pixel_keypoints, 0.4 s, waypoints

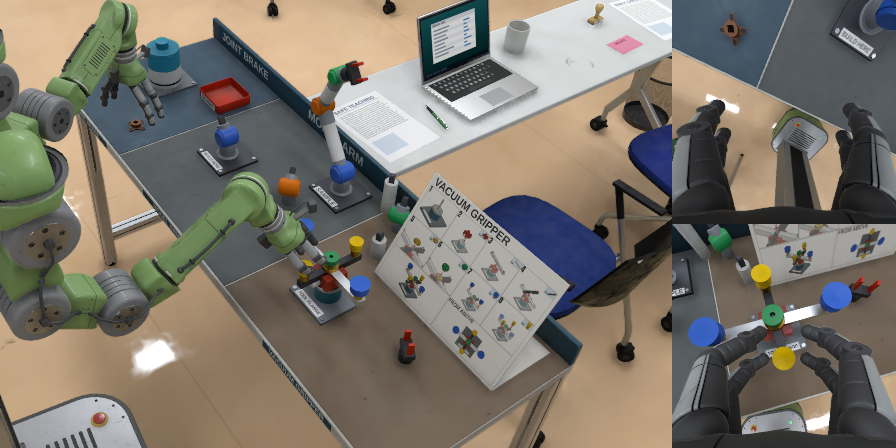R -53 65 1684, 47 47 75, 37 67 -65, 37, tips 18 -26 147, 18 27 147, -18 28 146, -18 -27 147. L -515 -294 1995, -5 71 71, 88 37 -31, 126, tips 18 74 147, 18 -74 147, -18 -74 147, -18 74 147. Base. Camera 1400, 7 -72 -70

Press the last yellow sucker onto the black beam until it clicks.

R445505501471535498478555504t500509500i500492500m500494500r500507500 L290266500 B500500500
